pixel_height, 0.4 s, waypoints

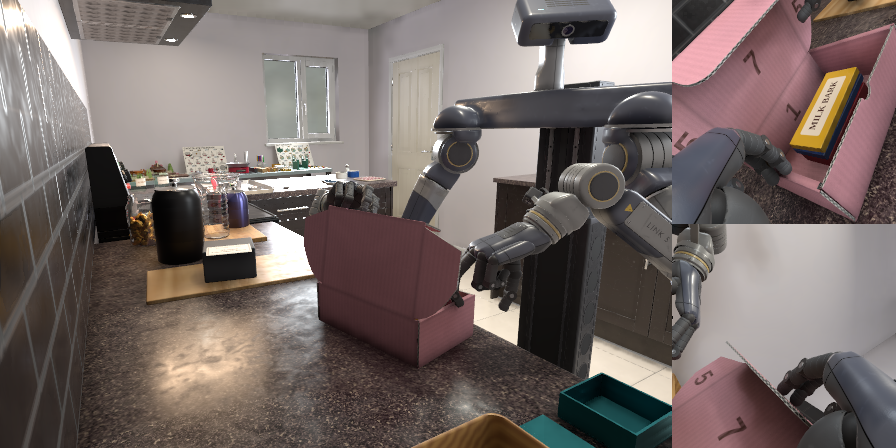R 32 170 747, -5 39 -92, 50 -79 -36, 68, tips 15 6 125, 24 90 126, 6 88 125, -10 40 67, -21 39 59. L 227 270 635, -18 98 -1, 98 18 5, 62, tips 15 -8 124, 24 -86 125, 6 -84 125, -10 -40 66, -21 -39 59. Base. Camera 350, 0 22 98, 100 2 0

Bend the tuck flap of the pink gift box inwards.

R337211191502503535497t500500500i500494500m500499500r500500500l500500500 L484283113488511509499t500500500i500503500m500499500r500500500l501500500 B500500500
